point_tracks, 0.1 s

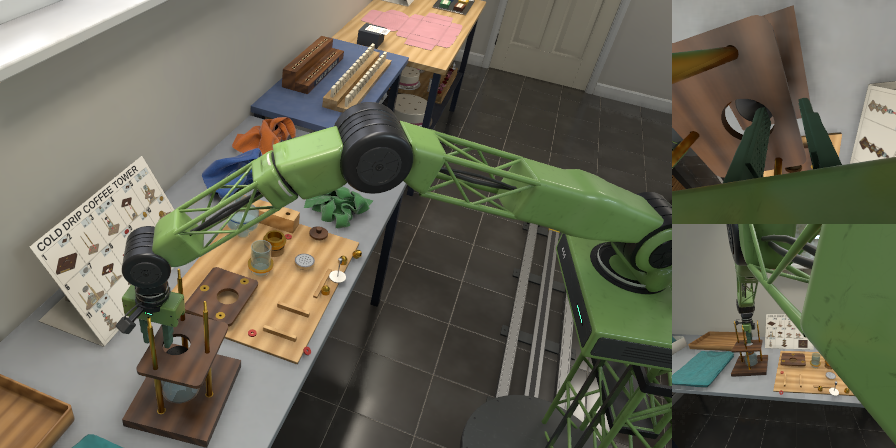R -376 250 1256, -10 78 62, -97 -21 10, 35. Base. Camera 1189, 10 -77 -63
0: (152.8, 301.6, 1.182)
1: (169.9, 344.2, 1.253)
2: (145.5, 338.2, 1.258)
base: (0.000, 0.000, 0.000)

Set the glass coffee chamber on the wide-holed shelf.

0: (151.1, 288.0, 1.158)
1: (168.6, 332.2, 1.229)
2: (143.8, 326.2, 1.234)
